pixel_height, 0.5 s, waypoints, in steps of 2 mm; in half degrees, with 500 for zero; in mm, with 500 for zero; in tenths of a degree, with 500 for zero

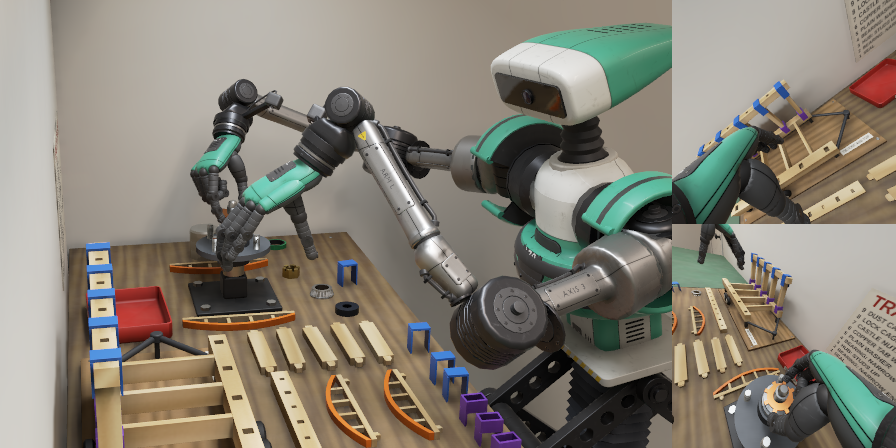R -172 515 1650, 27 94 -22, -60 -2 -80, 29, tips 15 16 124, 15 77 126, 6 44 69, -9 40 61, -21 40 55. L -81 447 1238, 0 100 0, 97 0 25, 96, tips 15 12 123, 21 -106 124, 4 -106 125, -13 -107 122, -28 -104 102. Base. Camera 1541, 1 31 95, 100 -2 0

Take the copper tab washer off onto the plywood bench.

R232205517500500500485t500512498i501487498m500500495r499501496l500501496 L268253547 B500500500
